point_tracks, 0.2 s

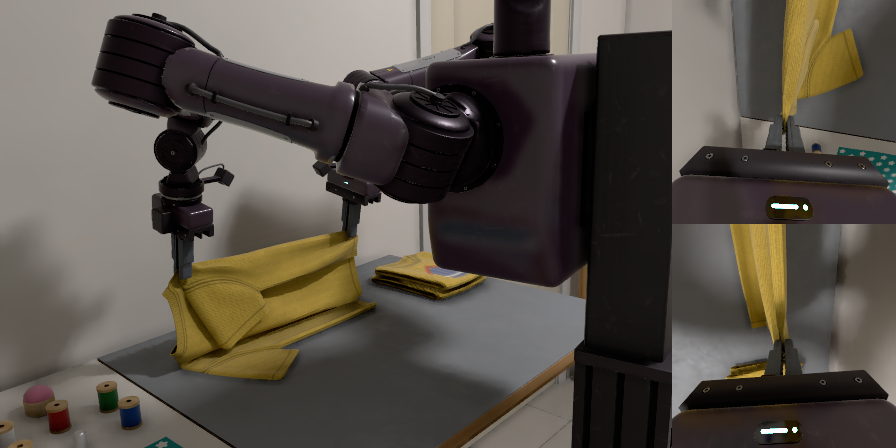R 28 12 1333, -8 93 36, -70 -31 65, 3. L -252 75 1071, -7 93 36, 70 30 -65, 5. Base. Camera 494, -5 -97 -24
0: (353.7, 173.0, 1.289)
1: (352.6, 230.8, 1.325)
2: (344.5, 227.3, 1.340)
10: (180.8, 199.9, 1.028)
11: (186.0, 271.3, 1.063)
12: (177.7, 266.0, 1.079)
base: (0.000, 0.000, 0.000)

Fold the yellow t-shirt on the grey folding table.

0: (353.7, 173.0, 1.289)
1: (352.0, 230.6, 1.326)
2: (345.0, 227.5, 1.339)
10: (180.8, 199.9, 1.028)
11: (186.3, 271.5, 1.063)
12: (177.4, 265.8, 1.080)
